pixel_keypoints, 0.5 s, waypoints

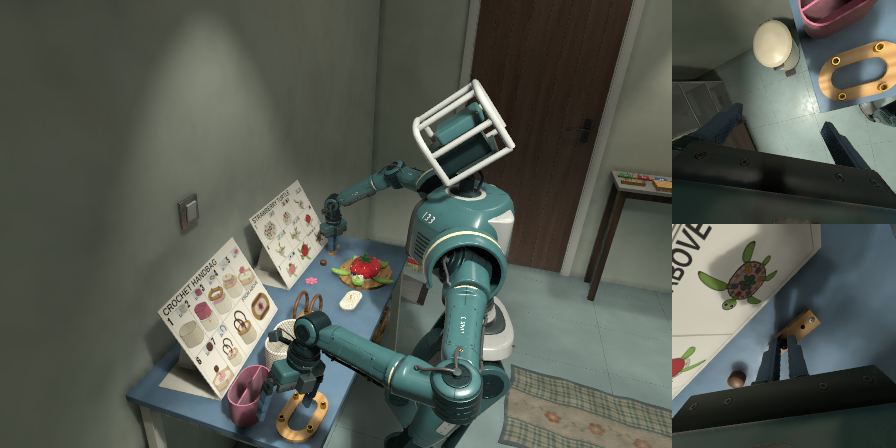R -13 100 1992, -2 89 46, 77 -28 58, 12. L -111 397 1026, -31 89 33, 76 2 65, 110. Base. Camera 1003, 2 -90 -45

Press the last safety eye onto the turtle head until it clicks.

R499488478497528482500525478
